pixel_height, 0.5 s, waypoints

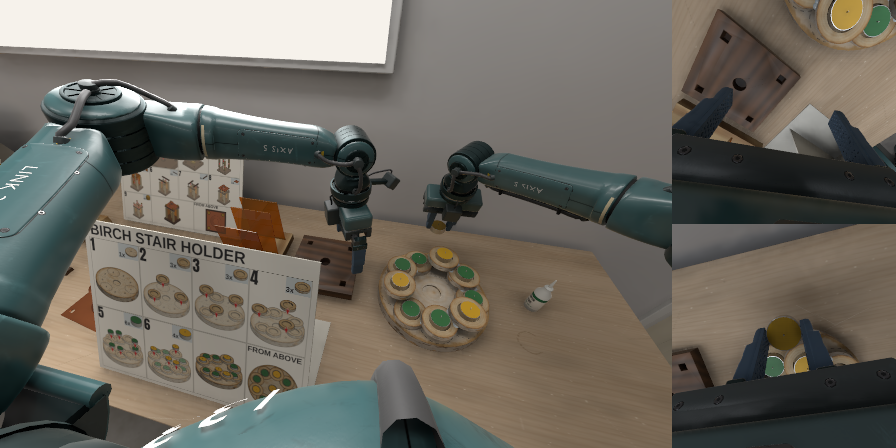R 261 428 469, 7 97 25, 98 -1 -21, 36. L 26 383 355, 1 100 0, 23 -1 -97, 110. Base. Head 12 42. Camera 546, 0 67 74, 100 0 0

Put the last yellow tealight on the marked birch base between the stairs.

R440263110499473501489 L348244164500500500500 B500500500
